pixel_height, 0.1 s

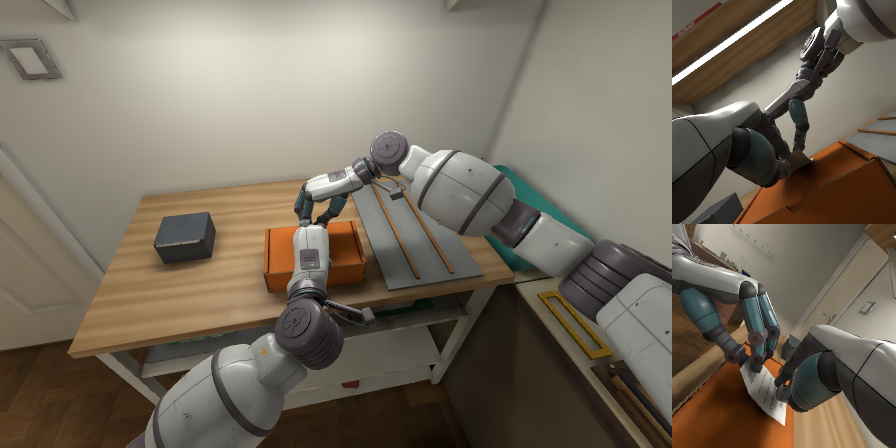R -58 488 538, -35 94 -5, -92 -35 -14, 0, tips 21 50 152, 30 64 154, 6 63 154. L -50 481 468, -10 65 76, 9 76 -64, 0, tips 22 -50 153, 30 -67 154, 6 -67 154. Base. Head -11 42. Camera 597, 0 67 74, 100 0 0

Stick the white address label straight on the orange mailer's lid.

R307226104501500500500t501502500i500498499m500500500 L313243116t500493498i500505498m500503499 B500500500 E499500
